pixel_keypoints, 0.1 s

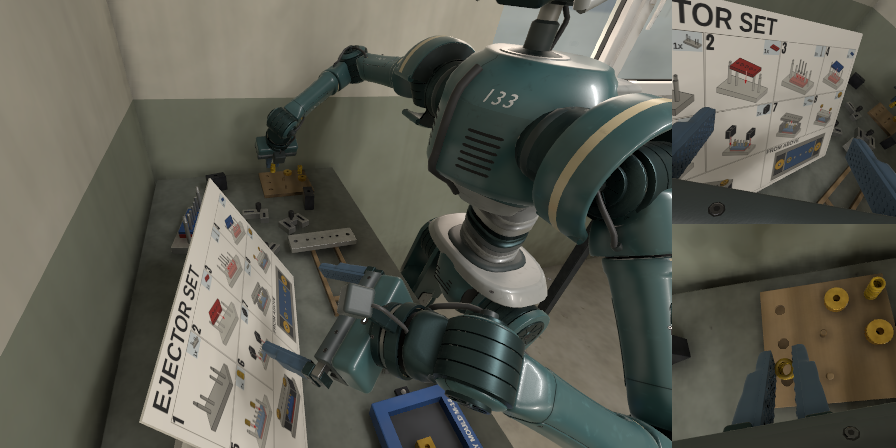R -195 -187 1051, -28 33 90, 92 -17 35, 15. L -39 103 419, -75 -5 66, 51 -68 53, 110. Base. Camera 1424, 7 -81 -58

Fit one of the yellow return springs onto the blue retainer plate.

R438371474426406473433404471 L550661500 B500500500
